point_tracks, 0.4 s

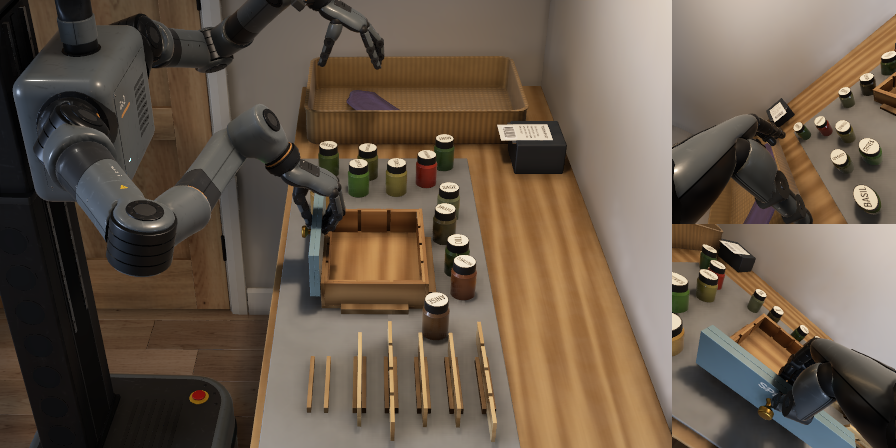R -32 -9 1684, 0 83 55, 100 0 0, 12, tips 17 31 123, 25 59 125, 6 59 124, -14 59 121. L 30 -349 1960, 2 84 55, -100 -1 5, 96, tips 17 13 122, 29 -106 123, 6 -107 125, -18 -107 121. Camera 1034, -2 -84 -55
0: (317.0, 161.5, 1.618)
1: (309.2, 218.2, 1.684)
2: (326.3, 218.2, 1.684)
3: (0.017, 0.031, 0.123)
4: (0.025, 0.059, 0.125)
5: (0.006, 0.059, 0.124)
6: (-0.014, 0.059, 0.121)
10: (348.6, 6.0, 1.894)
11: (322.1, 60.0, 1.963)
12: (376.1, 60.2, 1.957)
13: (0.017, 0.013, 0.122)
14: (0.029, -0.106, 0.123)
15: (0.006, -0.107, 0.125)
16: (-0.018, -0.107, 0.121)

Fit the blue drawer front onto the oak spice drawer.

0: (317.4, 176.3, 1.634)
1: (312.7, 231.9, 1.700)
2: (323.5, 231.9, 1.700)
3: (0.023, 0.068, 0.105)
4: (0.023, 0.036, 0.114)
5: (0.006, 0.047, 0.118)
6: (-0.014, 0.053, 0.119)
10: (348.4, 5.9, 1.894)
11: (322.0, 59.9, 1.963)
12: (376.0, 60.2, 1.956)
